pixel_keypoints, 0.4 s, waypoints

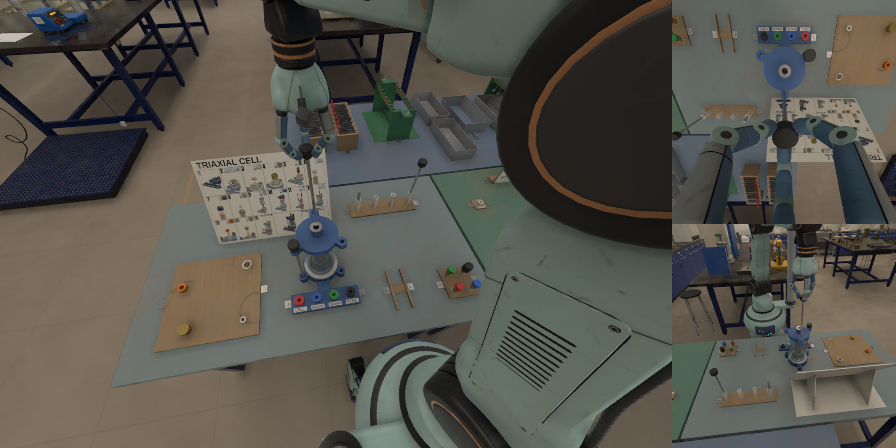R -58 -150 447, 0 57 82, -94 -29 20, 23, tips 0 -18 146, 18 10 146, -18 10 146. Base. Camera 718, 0 -57 -82

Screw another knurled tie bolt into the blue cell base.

R462288520476386520463381513t500513494i484492491m517491491 B500500500
